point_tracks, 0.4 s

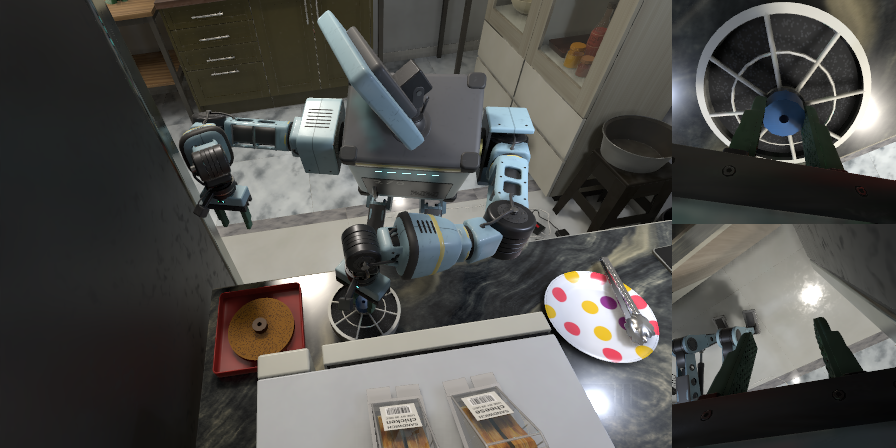R -265 -3 1019, 8 65 75, -98 -8 18, 56. L 64 182 880, 8 65 75, -79 -42 45, 34. Base. Camera 1703, -8 -65 -75
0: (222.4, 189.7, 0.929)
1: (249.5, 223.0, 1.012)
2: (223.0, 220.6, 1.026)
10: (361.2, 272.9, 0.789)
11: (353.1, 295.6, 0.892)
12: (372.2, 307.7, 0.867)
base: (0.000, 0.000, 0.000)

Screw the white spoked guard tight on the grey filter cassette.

0: (222.0, 189.2, 0.927)
1: (249.2, 222.7, 1.011)
2: (222.5, 220.3, 1.025)
10: (360.6, 273.4, 0.790)
11: (360.6, 298.3, 0.887)
12: (364.3, 305.3, 0.874)
